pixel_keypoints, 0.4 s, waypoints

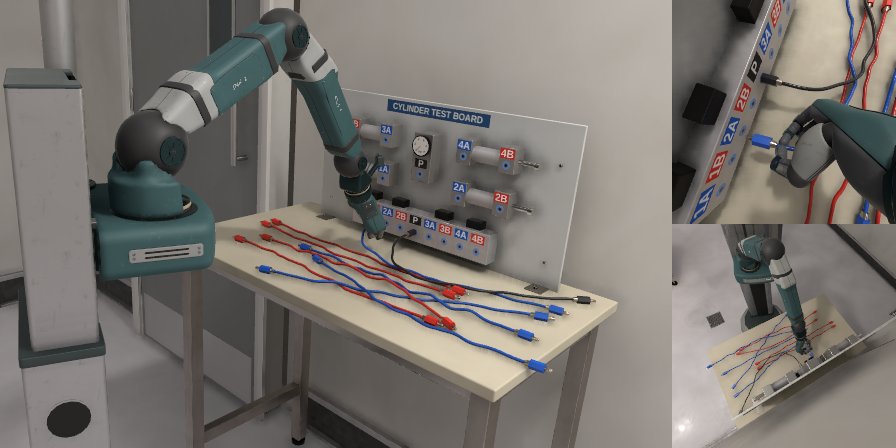R 85 13 1603, -8 33 94, 48 84 -25, 0, tips 18 35 106, 19 50 108, 7 45 62. Base. Camera 1396, 5 -95 -31

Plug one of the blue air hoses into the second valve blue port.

R538484500531502500535512500t503525483i505478480m500500500 B500500500
